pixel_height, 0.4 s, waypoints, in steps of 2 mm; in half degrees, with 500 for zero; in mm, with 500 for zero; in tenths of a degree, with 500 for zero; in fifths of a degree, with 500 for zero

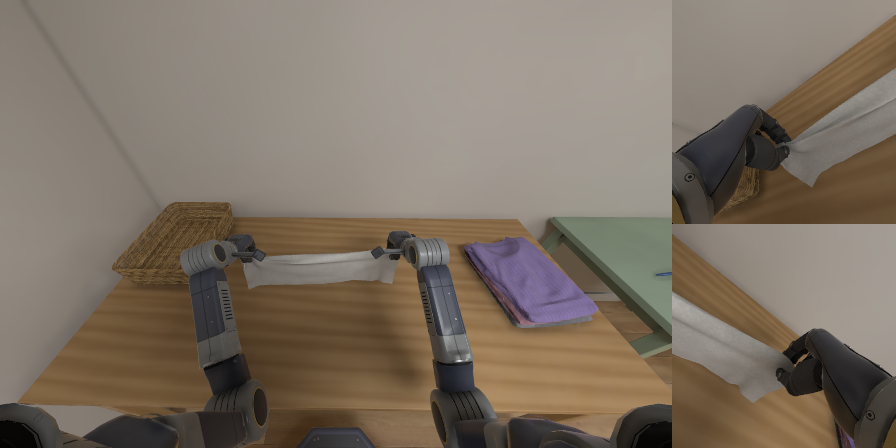R 180 560 468, -1 98 18, -3 -18 98, 2, tips 16 44 121, 19 60 125, 5 60 125, -12 55 121, -27 57 110. L -269 560 455, 0 98 18, 3 18 -98, 1, tips 10 -44 122, 19 -58 126, 4 -62 126, -13 -54 122, -27 -53 110. Base. Head 0 42. Camera 1542, 0 67 74, 100 0 0

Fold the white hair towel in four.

R389248486504502500498t503526486i500482493m500490496r500500500l500501500 L254249487504501501499t510472484i501521491m501513494r501502500l500500500 B500500500 E500501
